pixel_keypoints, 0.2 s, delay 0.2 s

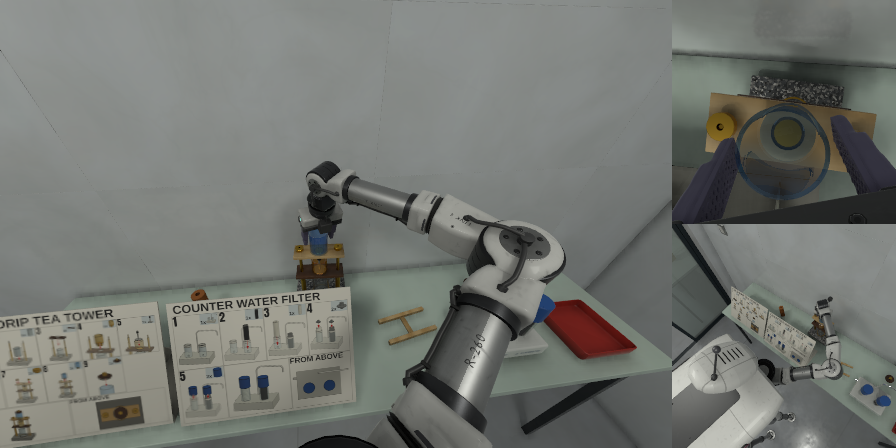R -53 40 675, -12 63 77, 92 -23 33, 70. Base. Camera 700, 0 -82 -57

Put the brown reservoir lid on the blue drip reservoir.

R487460466 B500500500
